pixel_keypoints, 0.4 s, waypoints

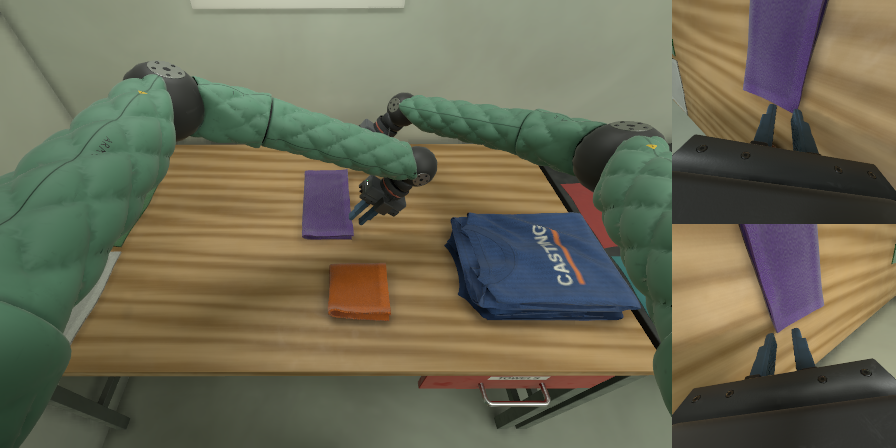R 58 -202 1020, -60 52 60, -80 -39 -46, 23. L 57 -17 856, -59 53 61, 81 39 44, 22. Base. Head 0 48. Camera 1498, 0 -66 -75

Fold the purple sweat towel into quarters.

R544349479528398489514390483 L531424480517478487500467496 B500500500
